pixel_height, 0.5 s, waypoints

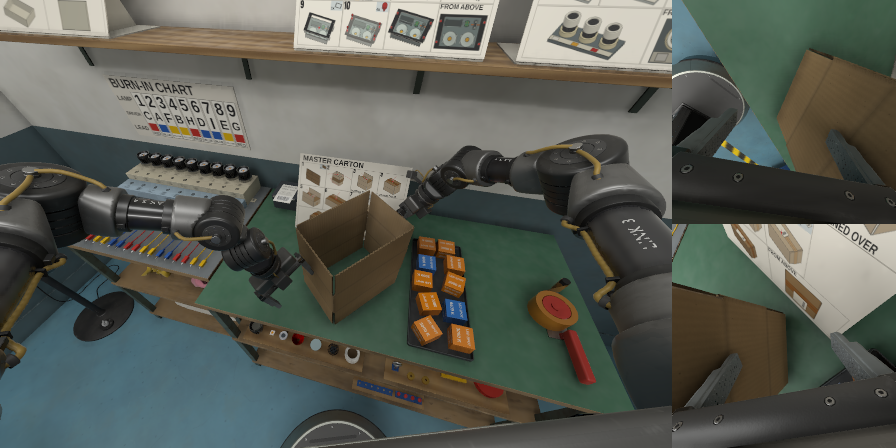R 201 586 572, -49 87 9, 68 31 67, 109. L -115 594 330, 33 94 11, 69 -32 65, 109. Base. Head -5 47. Camera 760, 0 73 69, 100 0 0

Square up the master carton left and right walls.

R396218176500497497501 L290287164499499498501 B500500500 E499500
